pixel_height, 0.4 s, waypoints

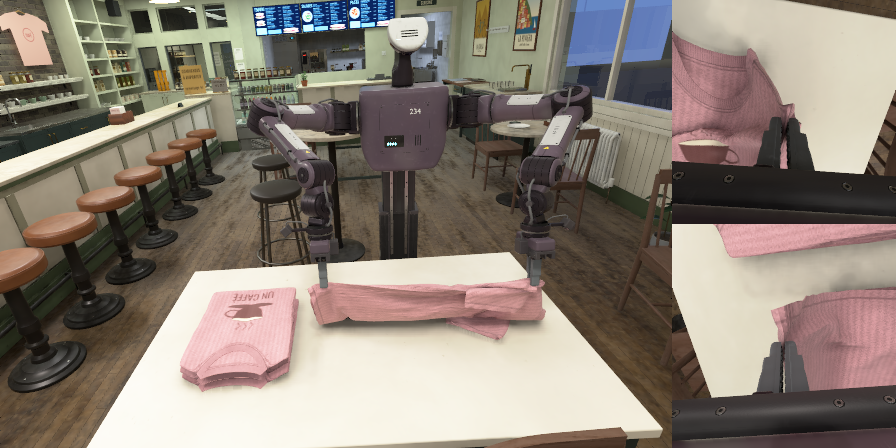R -69 556 845, 1 97 -23, 0 23 97, 2. L 479 585 846, 0 97 -23, 1 -23 -97, 6. Base. Camera 752, -3 42 91, 100 7 0

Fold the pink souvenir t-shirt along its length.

R323292174500500500499 L533288146500501500499 B500500500
